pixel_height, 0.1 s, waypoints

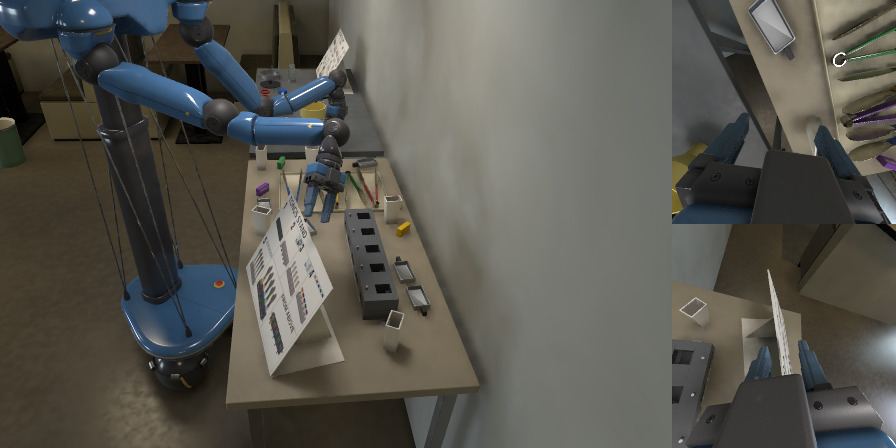R -21 669 971, -18 66 -73, -83 -50 -25, 40. L 30 843 1849, 0 100 0, -41 0 -91, 94. Base. Camera 992, 2 58 81, 100 -4 0

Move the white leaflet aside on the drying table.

R316220303500499500500 L334135129
